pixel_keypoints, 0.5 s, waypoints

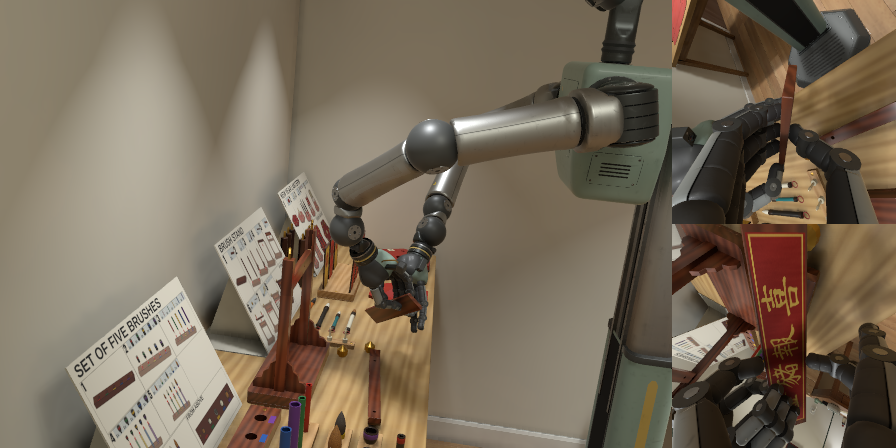R 135 202 1656, -46 78 -42, 80 57 18, 40, tips 0 -29 129, 23 84 143, 0 29 131, -23 77 145. L 148 179 1603, 53 72 45, -58 69 -43, 2, tips 0 12 144, 23 -8 146, 0 -8 146, -23 -8 146. Base. Camera 743, 9 -96 -25

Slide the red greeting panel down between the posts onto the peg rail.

R575563500541609499568638501t500487512i500514490m500512512r500519488 L536560500560616501563609499t500477487i500514493m500513494r500513493
